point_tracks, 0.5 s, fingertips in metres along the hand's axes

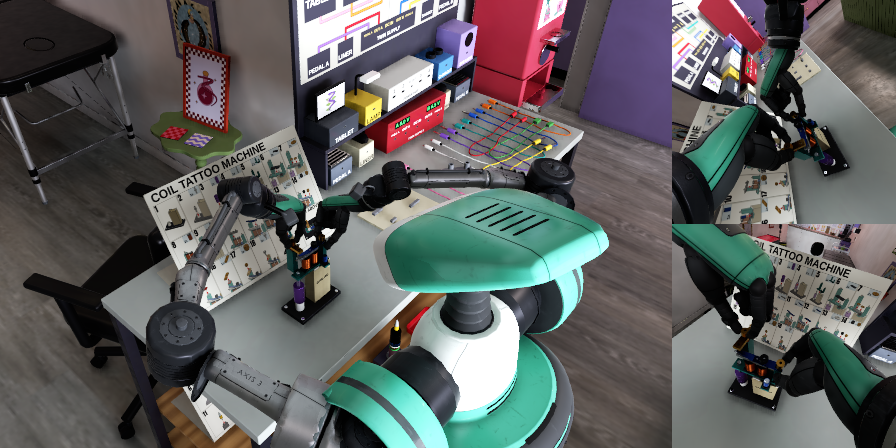R -26 37 1332, -32 88 35, -75 -46 48, 3, tips 15 34 124, 16 59 126, 7 44 63, -10 43 56, -22 42 51. L -93 33 1273, 3 74 67, -60 55 -58, 1, tips 14 -35 125, 18 -58 126, 7 -44 72, -9 -40 65, -21 -40 57. Base. Camera 1950, 0 -76 -65
0: (340.4, 190.8, 1.291)
1: (326.9, 242.2, 1.327)
2: (319.2, 237.4, 1.338)
3 thumb: (0.015, 0.034, 0.124)
4 index: (0.016, 0.059, 0.126)
5 middle: (0.007, 0.044, 0.063)
6 ring: (-0.010, 0.043, 0.056)
7 little: (-0.022, 0.042, 0.051)
10: (286.1, 194.7, 1.193)
11: (287.6, 241.6, 1.267)
12: (294.1, 235.9, 1.279)
13 thumb: (0.014, -0.035, 0.125)
14 index: (0.018, -0.058, 0.126)
15 middle: (0.007, -0.044, 0.072)
16 ring: (-0.009, -0.040, 0.065)
17 little: (-0.021, -0.040, 0.057)
base: (0.000, 0.000, 0.000)

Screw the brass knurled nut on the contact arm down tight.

0: (340.3, 190.9, 1.291)
1: (326.3, 242.0, 1.328)
2: (319.6, 237.7, 1.337)
3 thumb: (0.018, 0.052, 0.118)
4 index: (0.019, 0.042, 0.120)
10: (286.0, 194.7, 1.193)
11: (287.7, 241.4, 1.267)
12: (293.8, 236.0, 1.279)
13 thumb: (0.008, -0.044, 0.124)
14 index: (0.024, -0.051, 0.125)
15 middle: (0.007, -0.044, 0.071)
16 ring: (-0.010, -0.041, 0.065)
17 little: (-0.022, -0.040, 0.056)
